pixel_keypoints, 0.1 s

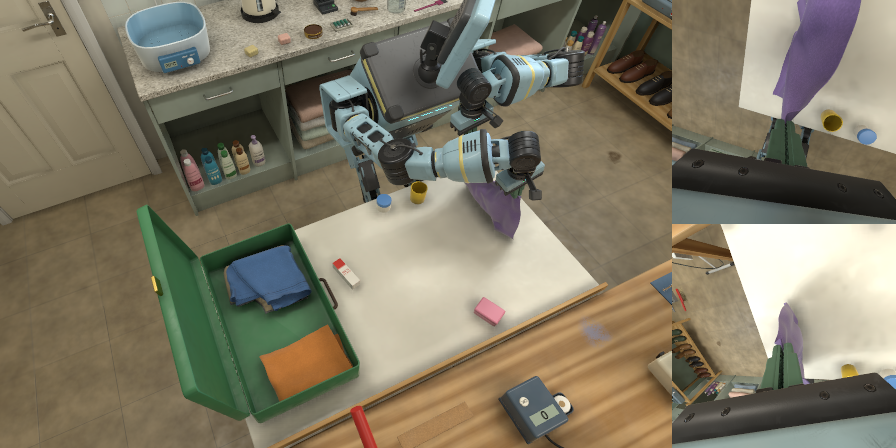R 494 -86 1262, 25 41 88, -86 51 1, 3. L 402 -251 1382, 18 54 82, -88 46 -10, 1. Base. Camera 1240, -3 -58 -81

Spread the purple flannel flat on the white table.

R685415477686445478676455478 L638323481632371482635368482 B500500500
